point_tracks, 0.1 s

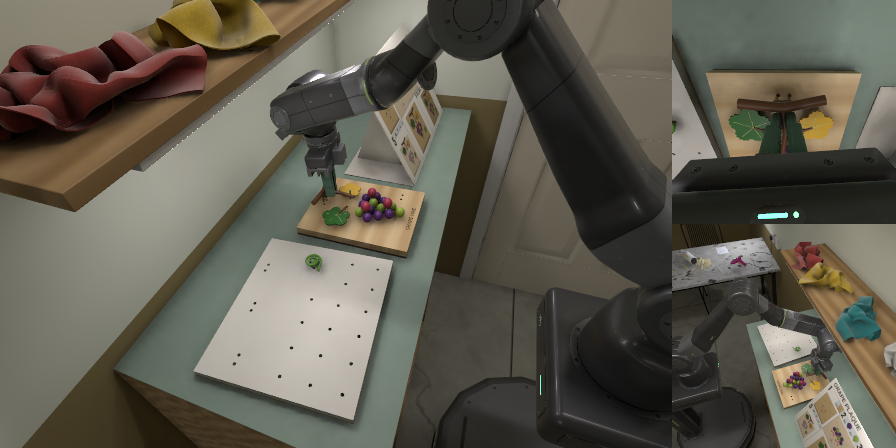R -11 -80 835, 15 74 66, 26 -67 69, 7. Base. Camera 583, -6 -72 -69
0: (321.2, 142.3, 0.755)
1: (328.7, 191.8, 0.825)
2: (331.9, 184.7, 0.844)
base: (0.000, 0.000, 0.000)

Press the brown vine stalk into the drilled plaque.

0: (321.6, 146.8, 0.763)
1: (329.4, 194.5, 0.836)
2: (331.7, 189.2, 0.849)
